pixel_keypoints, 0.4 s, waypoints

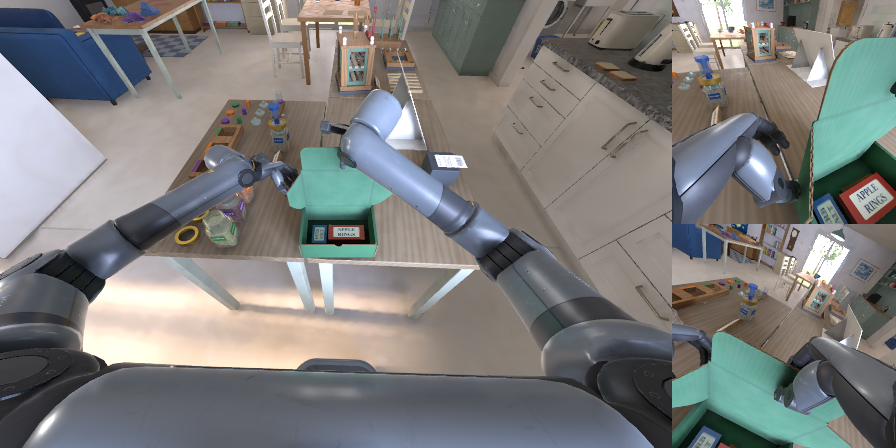R 20 -171 620, -21 56 80, 2 -81 58, 0, tips 16 39 123, 24 53 124, 6 54 124, -13 54 121. L -130 -110 707, 57 61 56, -11 73 -68, 49, tips 16 -15 123, 27 -81 125, 6 -81 125, -16 -81 121. Base. Head 2 54. Camera 1481, 0 -59 -81

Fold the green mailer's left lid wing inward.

R518348507506412506506405506t505525489i499486494m500496498r500494497 L445405496471457503474441488t502487499i499508500m500505500r501507500 B500500500 E500500
